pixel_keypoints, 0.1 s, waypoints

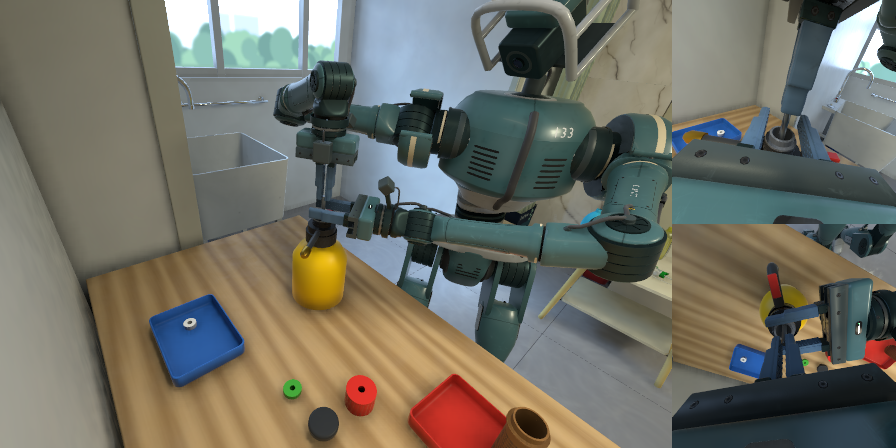R -24 -62 640, -9 87 49, 97 19 -17, 6. L -36 -33 658, -97 -19 18, 25 -47 85, 40. Base. Camera 534, 7 -87 -50

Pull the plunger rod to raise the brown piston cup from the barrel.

R494312447484409452494412453 L538489500486466500477483500 B500500500
